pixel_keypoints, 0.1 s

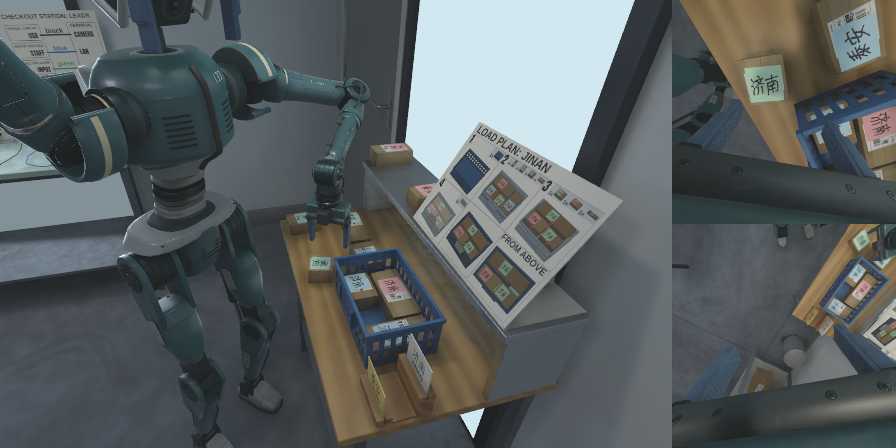R -164 -221 443, 0 84 54, 51 -47 72, 110. L -20 44 1079, 1 83 55, 93 19 -31, 93. Base. Camera 775, 0 -84 -54

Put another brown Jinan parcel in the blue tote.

R336088501 L484480538503533548467530524 B500500500
